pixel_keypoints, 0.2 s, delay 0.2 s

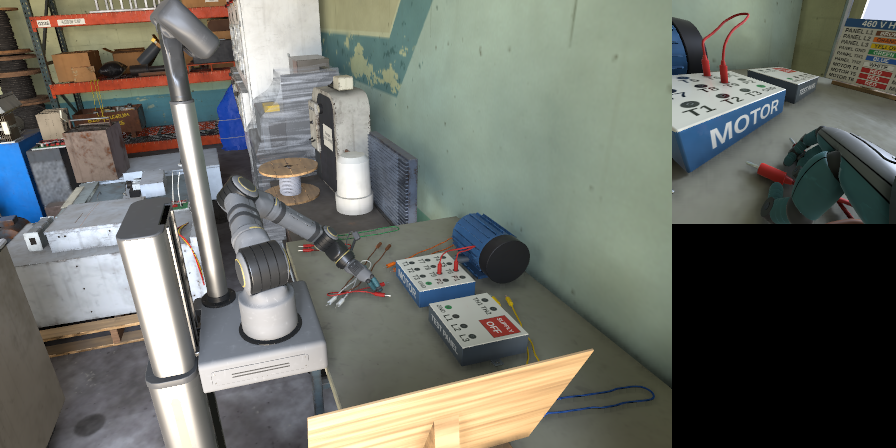R 126 191 1419, 57 63 53, 39 35 -85, 13, tips 14 21 91, 14 58 91, 5 36 62. Base. Camera 764, -6 -91 -41

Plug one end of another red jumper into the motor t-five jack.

R520561502538590505544599500t500500500i500499500m499500500
